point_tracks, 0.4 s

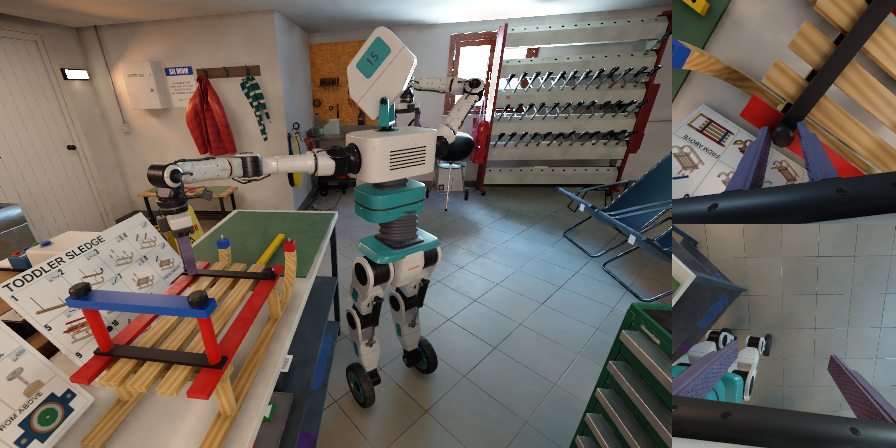R 353 -443 1561, 4 92 40, 89 -22 41, 128. L -404 118 846, 4 91 40, 58 31 -75, 39. Base. Camera 602, -4 -92 -40
0: (405.2, 111.3, 1.513)
1: (392.3, 137.8, 1.531)
2: (415.3, 134.8, 1.591)
10: (178.6, 226.2, 0.798)
11: (191.6, 270.1, 0.824)
12: (186.8, 261.4, 0.869)
base: (0.000, 0.000, 0.000)

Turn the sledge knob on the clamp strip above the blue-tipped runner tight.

10: (178.4, 226.3, 0.798)
11: (191.5, 268.2, 0.834)
12: (186.7, 263.2, 0.860)
